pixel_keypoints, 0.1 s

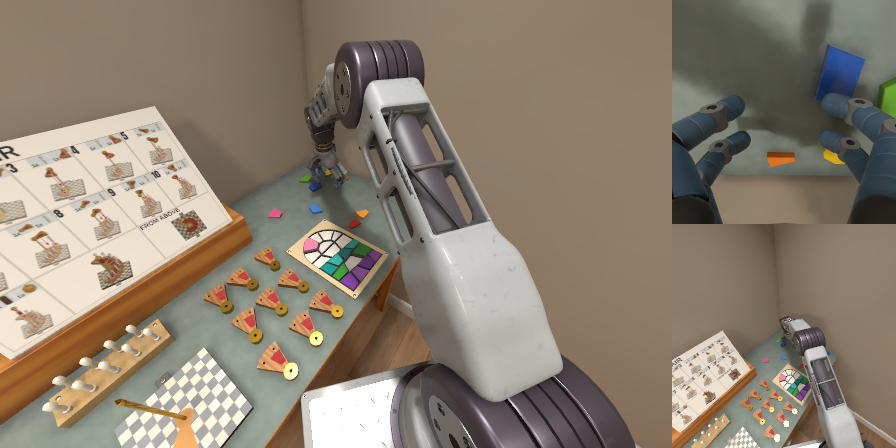R -25 -166 871, 10 61 78, -82 -40 41, 64, tips 19 -40 141, 18 40 141, -18 40 142, -18 -41 142. Base. Head -12 44. Camera 1322, 0 -72 -70

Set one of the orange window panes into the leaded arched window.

R489396501501439503485431498t500500500i500500500m500499500r500501499 B524472500 E500500
